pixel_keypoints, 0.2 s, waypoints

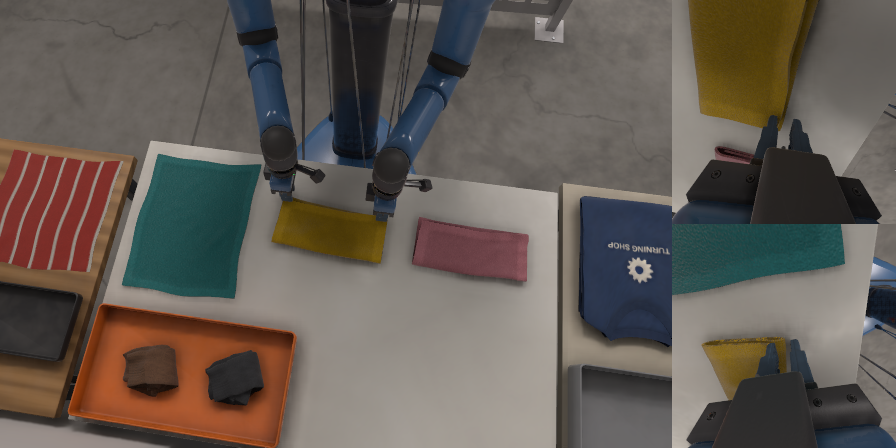R -123 -81 1259, 0 41 91, 15 -90 40, 20. L 117 -30 1238, 0 41 91, 14 -90 41, 20. Base. Camera 2039, -1 -32 -95

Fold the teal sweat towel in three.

R447411499450457499453437499 L550443498546466499544487499 B500500500
